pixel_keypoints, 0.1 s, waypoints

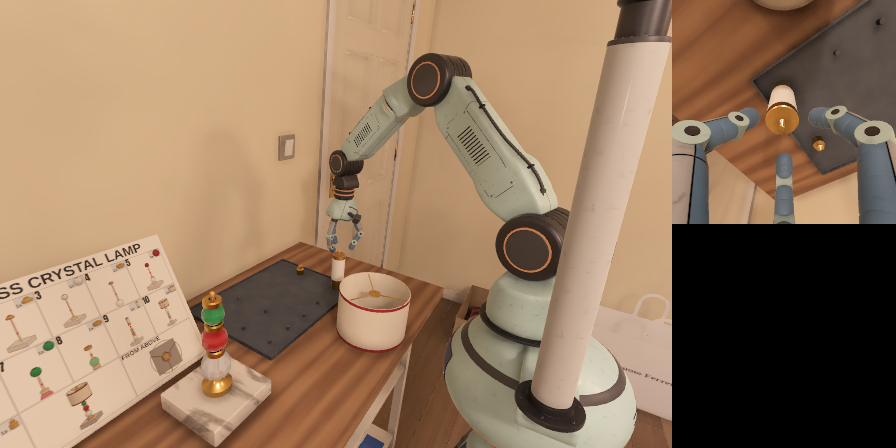R 12 62 1113, -7 93 36, -99 -10 6, 53, tips 0 -35 147, 30 18 147, -30 18 146. Base. Camera 612, 7 -93 -35

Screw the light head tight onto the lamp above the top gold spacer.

R506494515516549514489545515i500500500m500500500 B500501500
